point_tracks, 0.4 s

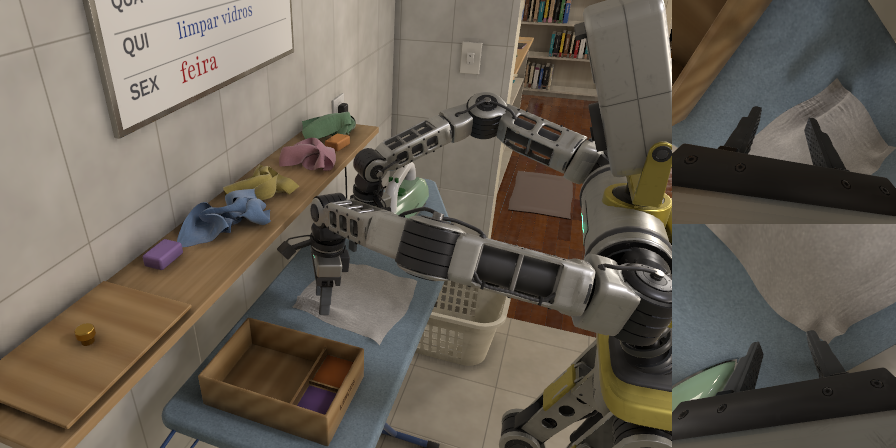R 67 42 1339, -4 82 57, -80 31 -51, 56. L -28 156 1143, -8 87 48, -13 -49 86, 56. Base. Camera 1653, -2 -87 -50
0: (366.4, 198.2, 1.270)
1: (374.6, 235.1, 1.358)
2: (350.3, 245.5, 1.319)
10: (325.8, 249.1, 1.085)
11: (319.7, 287.6, 1.176)
12: (323.7, 309.9, 1.110)
base: (0.000, 0.000, 0.000)

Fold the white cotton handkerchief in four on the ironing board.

0: (367.0, 197.5, 1.276)
1: (380.9, 238.5, 1.347)
2: (352.1, 245.1, 1.324)
10: (325.2, 250.2, 1.082)
11: (320.0, 289.2, 1.172)
12: (333.9, 309.8, 1.112)
